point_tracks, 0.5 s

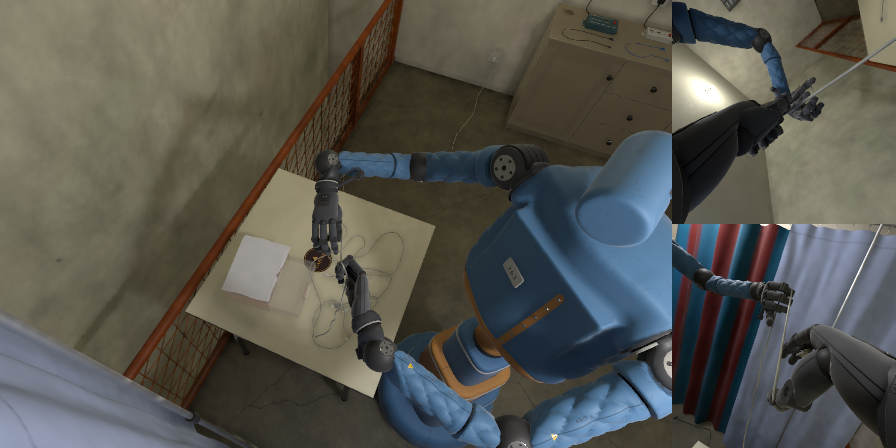R -1 50 1144, 17 90 39, -26 43 -87, 52, tips 17 15 123, 27 84 125, 6 85 125, -16 85 122. L -22 117 985, -86 -44 25, -51 72 -47, 0, tips 65 -96 79, 25 -54 81, 6 -55 85, -14 -54 84. Camera 2377, 3 -52 -85
0: (326.6, 200.4, 1.097)
1: (338.0, 235.4, 1.175)
2: (331.0, 247.8, 1.113)
3: (0.017, 0.015, 0.123)
4: (0.027, 0.084, 0.125)
5: (0.006, 0.085, 0.125)
6: (-0.016, 0.085, 0.122)
10: (371.0, 298.3, 0.955)
11: (323.4, 276.5, 0.980)
12: (327.8, 269.8, 0.989)
13: (0.065, -0.096, 0.079)
14: (0.025, -0.054, 0.081)
15: (0.006, -0.055, 0.085)
16: (-0.014, -0.054, 0.084)

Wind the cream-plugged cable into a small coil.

0: (355.5, 189.3, 1.080)
1: (380.7, 218.9, 1.154)
2: (379.2, 233.5, 1.076)
3: (0.014, -0.001, 0.122)
5: (0.006, 0.084, 0.124)
6: (-0.016, 0.085, 0.121)
10: (370.7, 299.4, 0.950)
11: (322.7, 277.5, 0.975)
12: (327.2, 270.7, 0.984)
13: (0.063, -0.097, 0.079)
16: (-0.014, -0.057, 0.085)
